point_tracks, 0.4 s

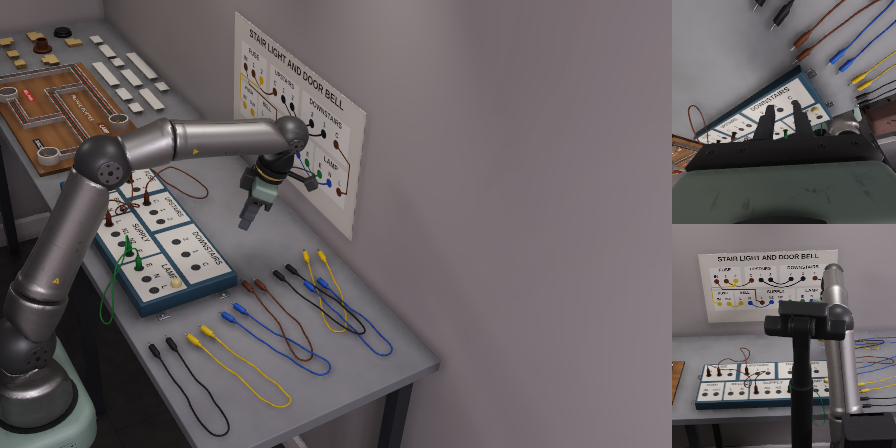R -191 -10 1706, -44 73 52, 4 59 -80, 26. Base. Camera 1168, 9 -80 -59
0: (267.2, 174.5, 1.644)
1: (244.8, 211.7, 1.724)
2: (243.7, 224.5, 1.688)
base: (0.000, 0.000, 0.000)

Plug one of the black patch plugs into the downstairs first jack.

0: (304.0, 199.1, 1.631)
1: (274.9, 225.1, 1.720)
2: (267.3, 237.2, 1.684)
